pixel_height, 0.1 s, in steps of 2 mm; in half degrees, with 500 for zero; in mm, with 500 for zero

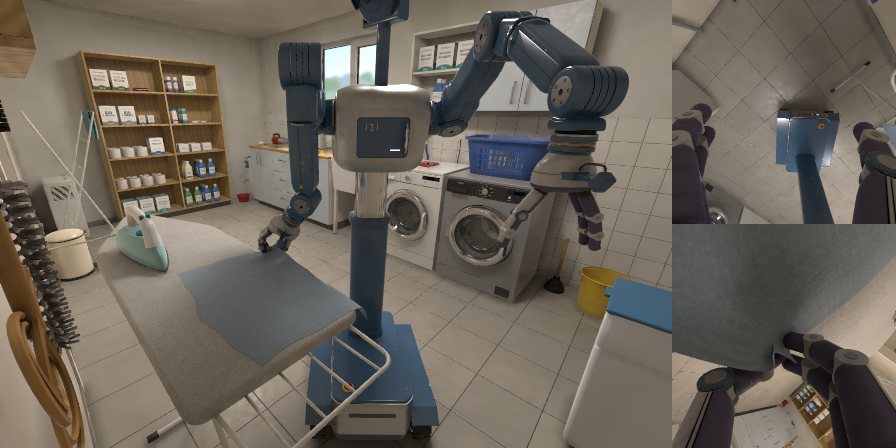R -211 402 877, -56 75 34, -83 -53 -18, 0, tips 0 -6 143, 12 6 145, -12 5 145. L 365 207 491, 0 100 0, -100 0 1, 126, tips 0 75 145, 12 -74 147, -12 -74 147. Camera 1296, 0 34 94, 100 0 0

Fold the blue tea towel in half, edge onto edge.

R266244457502491491500t500507497i500485492m500499500 L546239545500500500500
